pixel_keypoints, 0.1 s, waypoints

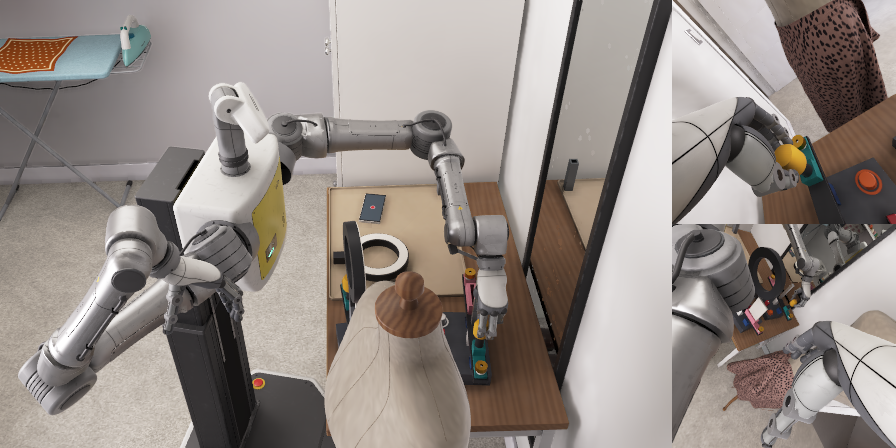R -246 168 1263, -5 88 48, 88 -19 43, 104, tips 9 -10 133, 25 112 135, 7 113 135, -11 113 131. L 351 244 1672, 2 76 65, -4 -65 76, 30, tips 15 -26 134, 26 -73 135, 7 -73 135, -11 -46 60. Base. Camera 1515, -4 -76 -65

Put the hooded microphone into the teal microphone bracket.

R361553500331649500396624500t500500500i500500500m500500500r500500500 L650599500643642497646659504t498481495i499510497m500510496r500500500 B500500500
